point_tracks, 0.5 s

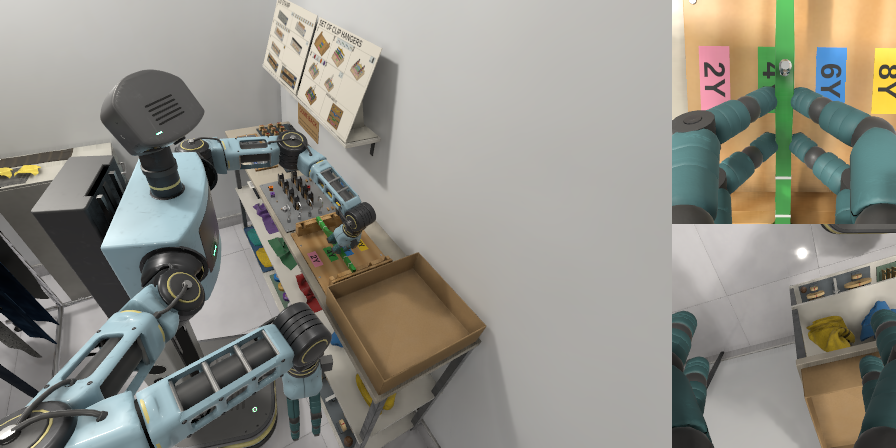R -66 321 622, -7 74 67, -20 -67 71, 112, tips 19 -66 131, 19 66 131, -19 66 131, -19 -66 131. L 13 73 1110, -25 42 87, 88 -27 38, 5, tips 19 11 130, 19 -11 130, -19 -11 130, -19 11 130. Base. Camera 874, 7 -74 -67
0: (300.3, 363.4, 0.541)
1: (304.9, 430.3, 0.575)
2: (296.1, 358.1, 0.669)
3: (0.019, -0.066, 0.131)
4: (0.019, 0.066, 0.131)
5: (-0.019, 0.066, 0.131)
6: (-0.019, -0.066, 0.131)
10: (349.1, 230.2, 1.005)
11: (342.1, 243.4, 1.114)
12: (335.7, 245.5, 1.105)
13: (0.019, 0.011, 0.130)
14: (0.019, -0.011, 0.130)
15: (-0.019, -0.011, 0.130)
16: (-0.019, 0.011, 0.130)
base: (0.000, 0.000, 0.000)

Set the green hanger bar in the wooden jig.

0: (300.2, 363.3, 0.541)
1: (304.9, 430.3, 0.575)
2: (296.1, 358.1, 0.669)
10: (348.7, 231.4, 1.008)
11: (341.2, 244.6, 1.117)
12: (336.0, 246.3, 1.109)
13: (0.019, -0.006, 0.122)
14: (0.019, 0.017, 0.113)
15: (-0.019, 0.015, 0.115)
16: (-0.019, -0.014, 0.116)
